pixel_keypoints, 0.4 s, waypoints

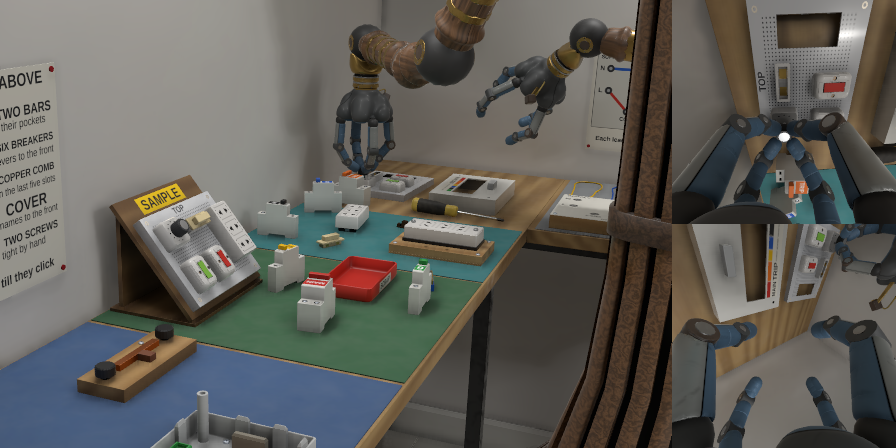R 390 -250 2122, -51 50 70, -19 -86 48, 109, tips 0 -64 179, 64 0 179, 0 65 179, -64 0 179. L 63 -136 2129, -2 96 28, 95 -6 29, 18, tips 0 19 175, 19 0 175, 0 -18 175, -19 0 175. Camera 526, 3 -96 -28

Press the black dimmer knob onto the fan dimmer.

R700291500673374500658304501t500499500i501500501m500500501r499500501 L528337500531412499521412501t500494497i488500494m500511494r513499493
